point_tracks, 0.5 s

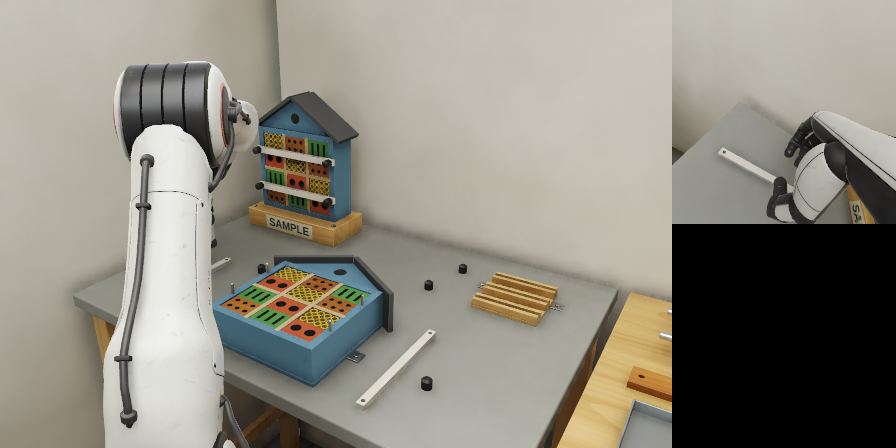R -290 45 1142, 3 92 39, -78 -22 59, 23, tips 24 36 155, 24 97 157, 9 62 105, -14 57 93, -30 55 85. Base. Camera 1384, -2 -92 -39
0: (179.7, 188.3, 1.095)
1: (194.9, 248.4, 1.129)
2: (181.3, 243.1, 1.154)
3: (0.024, 0.036, 0.155)
4: (0.024, 0.097, 0.157)
5: (0.009, 0.062, 0.105)
6: (-0.014, 0.057, 0.093)
7: (-0.030, 0.055, 0.085)
base: (0.000, 0.000, 0.000)

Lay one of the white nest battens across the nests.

0: (182.4, 215.7, 1.119)
1: (196.4, 273.7, 1.154)
2: (182.0, 268.2, 1.177)
3: (0.024, 0.035, 0.154)
7: (-0.030, 0.056, 0.084)
